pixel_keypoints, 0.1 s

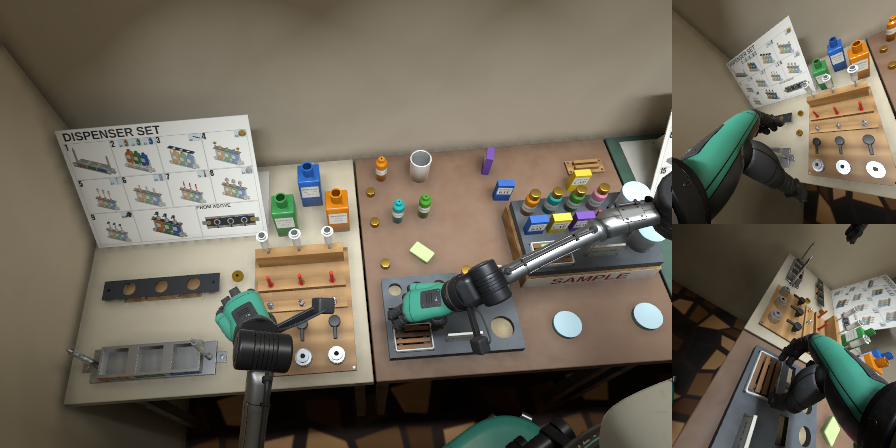R 166 207 1006, 6 50 86, -100 -2 8, 52, tips 15 13 125, 24 79 125, 6 80 125, -10 40 66, -21 39 60. L -127 176 849, 5 50 87, 53 72 -44, 96, tips 15 12 123, 21 -106 124, 4 -106 125, -13 -107 122, -28 -104 102. Base. Camera 1056, -6 -50 -87

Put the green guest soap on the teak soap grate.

R587605502597642499564632504t500506499i500496499m500497499r500500498l500500498 L411614500
